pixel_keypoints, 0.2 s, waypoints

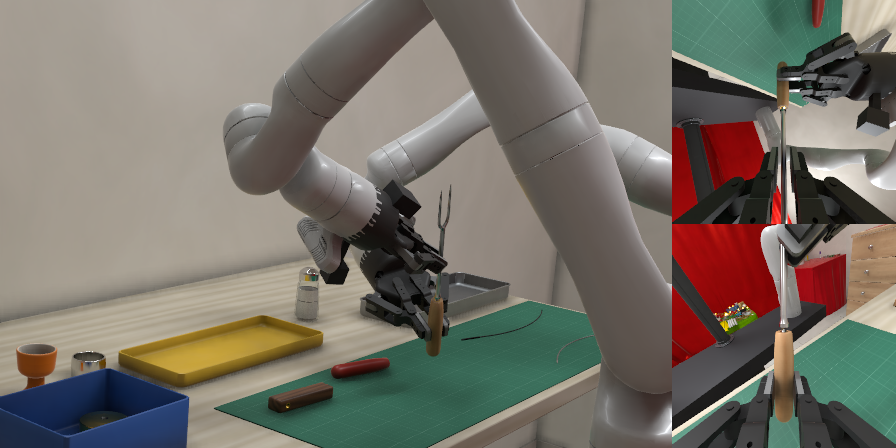R 127 134 1525, 39 57 -72, -92 24 -31, 18. L 116 40 1424, 65 40 65, -36 -59 72, 13. Camera 501, 7 -98 -18

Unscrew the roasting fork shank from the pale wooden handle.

R554566500598641498585647502 L525460523589529505590553503
